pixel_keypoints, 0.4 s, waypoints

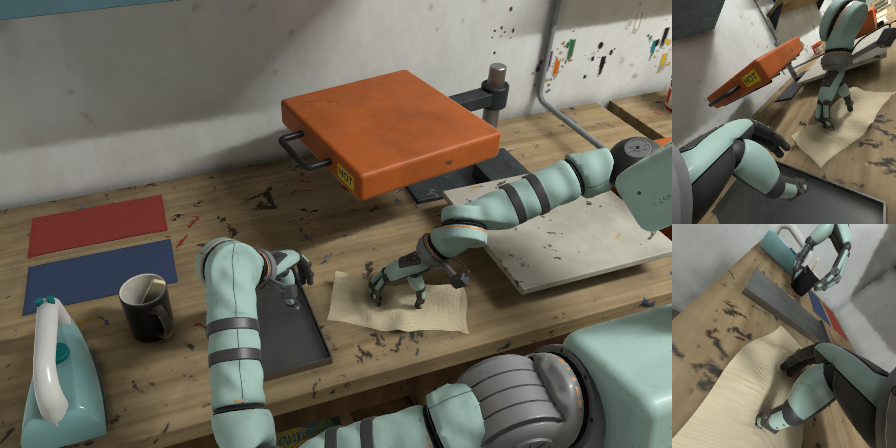R 113 142 1152, 0 79 61, -99 -10 12, 60, tips 12 3 104, 18 75 105, 3 76 105. L -57 113 1049, 30 70 65, -28 72 -64, 41, tips 13 -12 105, 18 -66 106, 3 -66 105. Camera 832, -1 -79 -61

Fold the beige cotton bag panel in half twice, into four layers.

R569542501577618503551614499t500516500i500481500m500481500 L439527500459619502469580499t500500500i500500500m500500500
